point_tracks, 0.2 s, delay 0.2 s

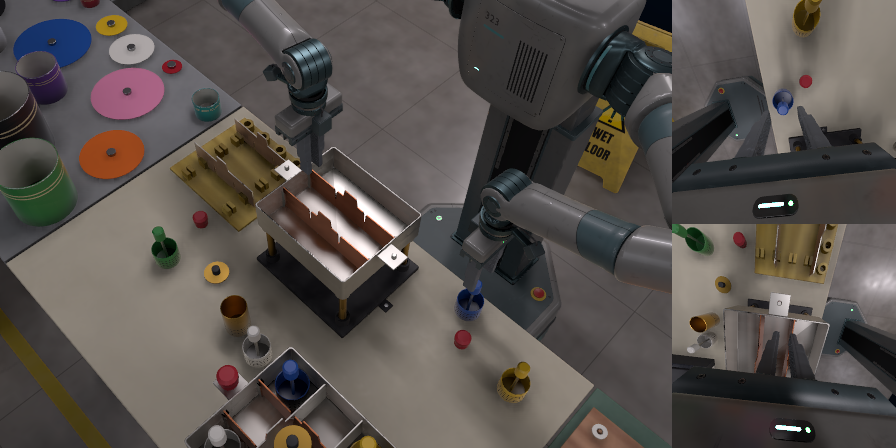R -49 -122 1365, 0 57 82, 72 -57 40, 18. L 283 100 1340, -1 57 82, -71 57 -41, 50. Base. Camera 2111, 1 -57 -82
0: (308.5, 120.4, 1.267)
1: (303.4, 167.2, 1.357)
2: (317.3, 157.1, 1.372)
10: (490.5, 240.2, 1.242)
11: (467.3, 284.6, 1.326)
12: (489.6, 263.4, 1.355)
base: (0.000, 0.000, 0.000)

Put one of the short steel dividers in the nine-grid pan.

0: (260.2, 106.9, 1.332)
1: (257.6, 152.5, 1.423)
2: (271.8, 142.6, 1.439)
10: (490.6, 240.3, 1.242)
11: (467.4, 284.7, 1.326)
12: (489.6, 263.5, 1.355)
